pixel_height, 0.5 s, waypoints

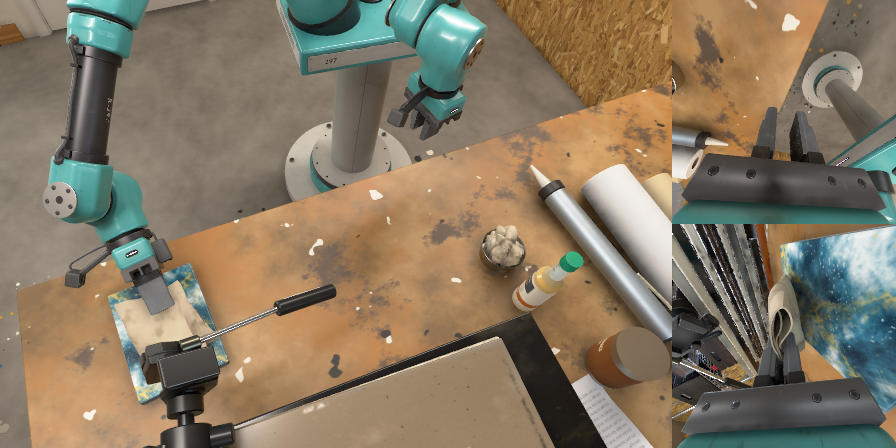R -243 719 241, 46 43 -77, -22 90 37, 5. L 202 650 570, 0 100 0, -54 0 84, 19. Camera 804, 5 88 48, 100 -6 0

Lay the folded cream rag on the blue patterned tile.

R159296054510500506514 L424125154
